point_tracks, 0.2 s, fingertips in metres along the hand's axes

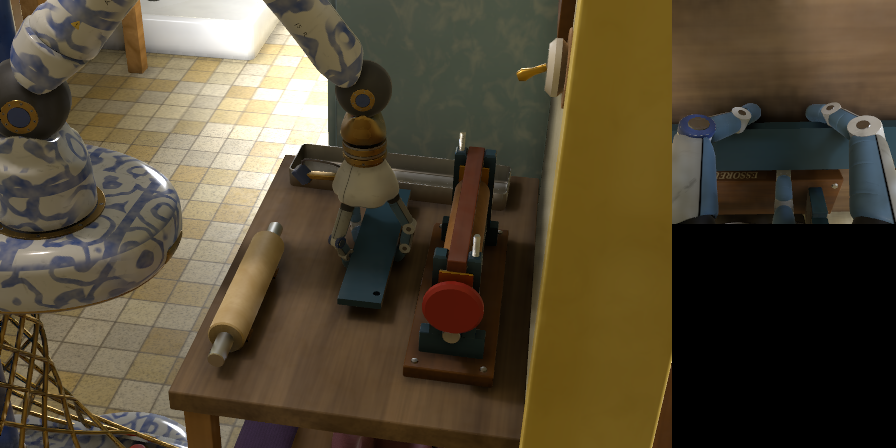R 44 35 1458, 3 84 54, 67 -42 61, 60, tips 0 -36 146, 30 18 146, -37 21 147. Base. Camera 840, 0 -84 -55
0: (364.4, 174.9, 1.392)
1: (347.4, 259.5, 1.433)
2: (383.7, 235.3, 1.482)
3 thumb: (0.000, -0.036, 0.146)
4 index: (0.030, 0.018, 0.146)
5 middle: (-0.037, 0.021, 0.147)
base: (0.000, 0.000, 0.000)

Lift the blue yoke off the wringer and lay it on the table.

0: (364.5, 174.5, 1.392)
1: (346.2, 260.1, 1.431)
2: (385.2, 234.2, 1.483)
3 thumb: (0.000, -0.039, 0.146)
4 index: (0.033, 0.019, 0.147)
5 middle: (-0.038, 0.021, 0.147)
